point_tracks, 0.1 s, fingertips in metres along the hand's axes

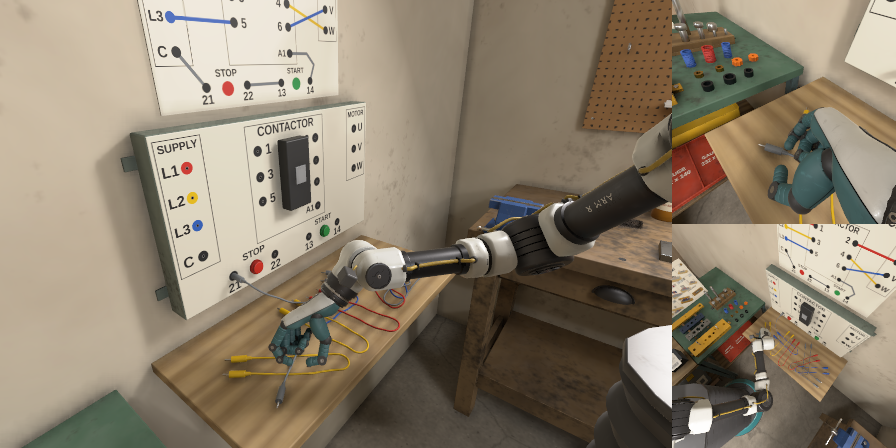R -65 259 649, -4 99 -11, -99 -3 10, 11, tips 18 28 106, 18 66 108, 7 43 74, -10 41 66, -21 39 60. Base. Camera 549, -2 -91 -41
0: (301.8, 299.3, 0.662)
1: (307.2, 367.8, 0.648)
2: (290.1, 366.7, 0.651)
3 thumb: (0.018, 0.028, 0.106)
4 index: (0.018, 0.066, 0.108)
5 middle: (0.007, 0.043, 0.074)
6 ring: (-0.010, 0.041, 0.066)
7 little: (-0.021, 0.039, 0.060)
base: (0.000, 0.000, 0.000)

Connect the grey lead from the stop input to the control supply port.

0: (288.9, 303.0, 0.668)
1: (294.0, 371.0, 0.653)
2: (277.3, 369.9, 0.656)
3 thumb: (0.018, 0.028, 0.107)
4 index: (0.018, 0.065, 0.108)
6 ring: (-0.010, 0.041, 0.065)
